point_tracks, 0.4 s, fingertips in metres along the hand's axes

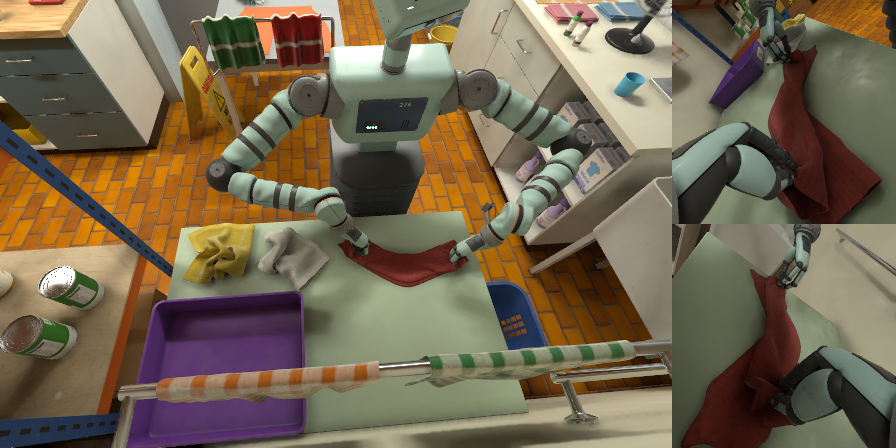R 64 75 926, -1 50 87, 83 49 -27, 0, tips 13 37 102, 14 48 105, 3 46 103. L 361 99 916, -1 50 87, 91 -36 21, 0, tips 10 -39 101, 18 -47 105, 2 -48 104. Base. Camera 1716, 1 -50 -86
0: (359.5, 228.5, 0.822)
1: (353.5, 246.0, 0.929)
2: (359.1, 249.4, 0.924)
3 thumb: (0.013, 0.037, 0.102)
4 index: (0.014, 0.048, 0.105)
5 middle: (0.003, 0.046, 0.103)
10: (471.5, 237.8, 0.811)
11: (458.4, 254.8, 0.918)
12: (452.9, 257.3, 0.913)
13 thumb: (0.010, -0.039, 0.101)
14 index: (0.018, -0.047, 0.105)
15 middle: (0.002, -0.048, 0.104)
base: (0.000, 0.000, 0.000)

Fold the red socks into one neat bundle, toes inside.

0: (358.5, 226.4, 0.843)
1: (352.6, 243.7, 0.949)
2: (358.1, 246.9, 0.944)
3 thumb: (0.016, 0.057, 0.092)
4 index: (0.016, 0.032, 0.097)
5 middle: (0.004, 0.042, 0.101)
10: (467.5, 235.3, 0.831)
11: (455.1, 252.1, 0.937)
12: (449.7, 254.6, 0.933)
13 thumb: (0.016, -0.058, 0.091)
14 index: (0.016, -0.030, 0.097)
15 middle: (0.004, -0.041, 0.101)
